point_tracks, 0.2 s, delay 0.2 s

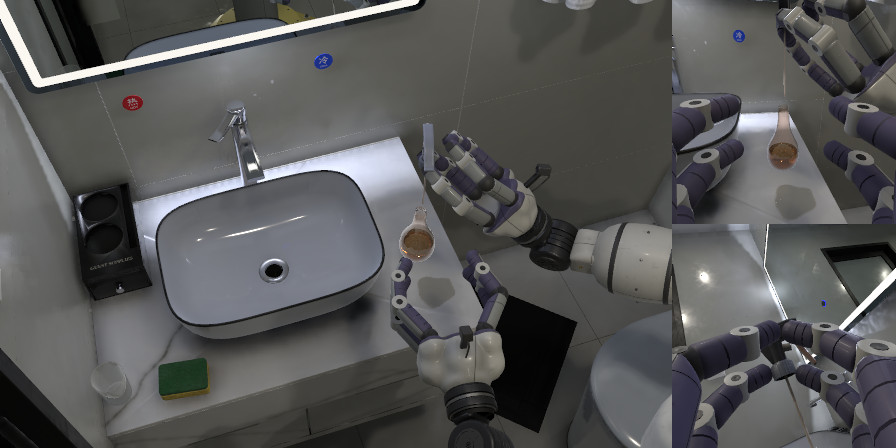R 195 -127 1327, -75 -51 -42, -8 -56 82, 0, tips 29 -15 230, 29 10 229, -29 26 234, -29 -27 234. L 194 93 1340, -12 -80 58, 99 -11 5, 100, tips 29 63 235, 29 -63 234, -29 -63 235, -29 63 235. Camera 2032, -3 -58 -81
0: (483.1, 188.7, 1.377)
1: (441.2, 157.4, 1.319)
2: (439.0, 152.1, 1.335)
3: (0.029, -0.015, 0.230)
4: (0.029, 0.010, 0.229)
5: (-0.029, 0.026, 0.234)
6: (-0.029, -0.027, 0.234)
10: (451.7, 329.2, 1.270)
11: (469.6, 268.6, 1.343)
12: (406.5, 276.0, 1.337)
13: (0.029, 0.063, 0.235)
14: (0.029, -0.063, 0.234)
15: (-0.029, -0.063, 0.235)
16: (-0.029, 0.063, 0.235)

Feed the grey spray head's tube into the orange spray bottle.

0: (483.1, 188.7, 1.377)
1: (441.3, 157.4, 1.319)
2: (439.0, 152.1, 1.335)
3: (0.029, -0.016, 0.230)
5: (-0.029, 0.010, 0.228)
6: (-0.029, -0.010, 0.229)
10: (451.7, 329.3, 1.270)
11: (469.5, 268.6, 1.343)
12: (406.4, 276.0, 1.337)
14: (0.029, -0.062, 0.235)
